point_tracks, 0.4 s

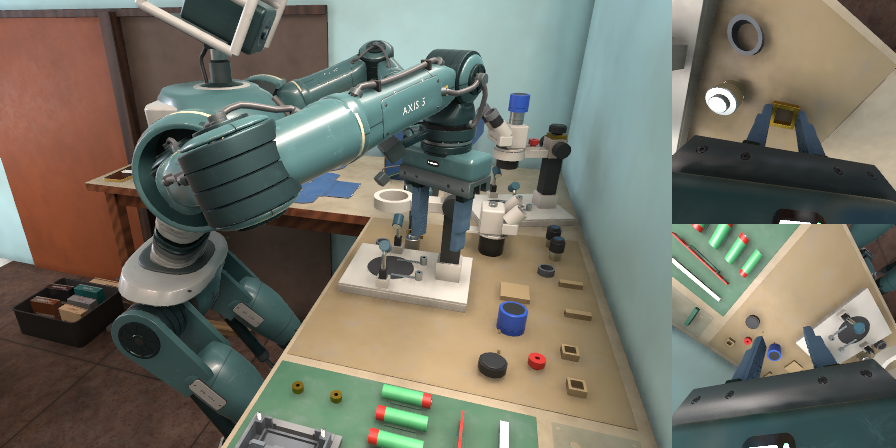R 141 14 642, 1 91 42, -66 -31 68, 54. L 181 15 1072, 1 91 41, 2 -41 91, 33. Base. Camera 472, -1 -91 -41
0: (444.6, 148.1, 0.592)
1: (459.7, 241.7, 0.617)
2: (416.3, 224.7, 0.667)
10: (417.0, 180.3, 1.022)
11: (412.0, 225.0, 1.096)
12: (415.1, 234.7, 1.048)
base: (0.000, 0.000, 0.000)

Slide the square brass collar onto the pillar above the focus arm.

0: (444.6, 148.2, 0.592)
1: (459.7, 241.8, 0.617)
2: (416.3, 224.8, 0.667)
10: (418.1, 163.6, 1.007)
11: (414.1, 212.7, 1.065)
12: (415.2, 216.2, 1.047)
